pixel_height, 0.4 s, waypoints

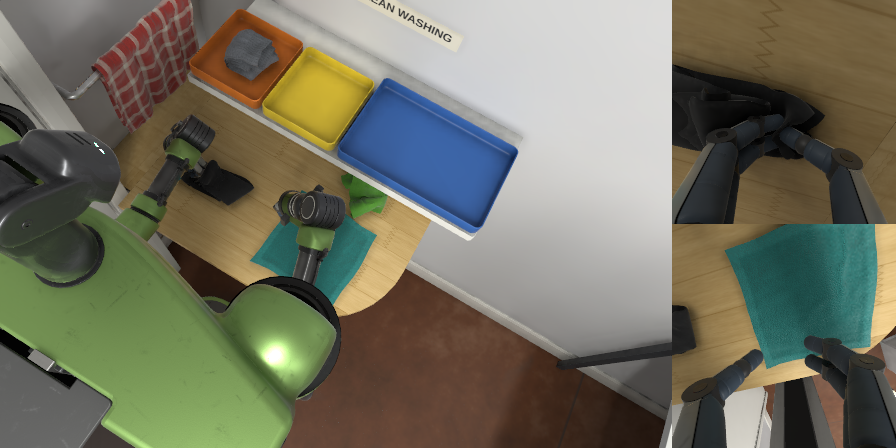R 22 1136 431, 0 100 0, 77 0 -64, 45, tips 0 -32 146, 12 30 147, -12 30 147. L -277 1267 643, 8 100 -3, -93 9 34, 0, tips 0 4 139, 12 -9 144, -12 -8 143. Base. Camera 1284, 11 93 36, 99 -11 0

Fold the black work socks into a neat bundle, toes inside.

R293226148t500500500i500500500m500500500 L191169021t500484491i500517492m500516492 B500500500
